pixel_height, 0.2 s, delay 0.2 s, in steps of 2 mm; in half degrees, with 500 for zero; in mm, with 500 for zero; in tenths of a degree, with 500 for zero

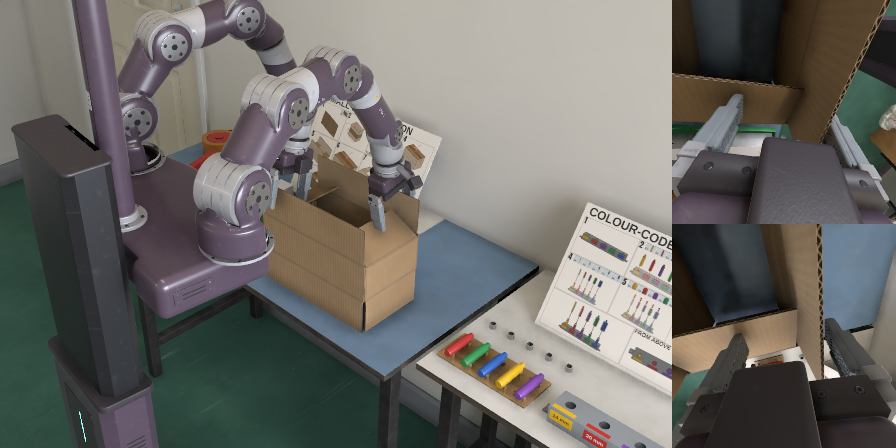R 136 1020 1641, 14 98 14, 67 -19 72, 94. L -112 1021 1702, -15 98 -15, -67 -21 -71, 94. Base. Camera 2014, 0 54 84, 100 0 0

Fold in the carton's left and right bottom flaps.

R390221482501500500501 L288209482499500499501 B500500500
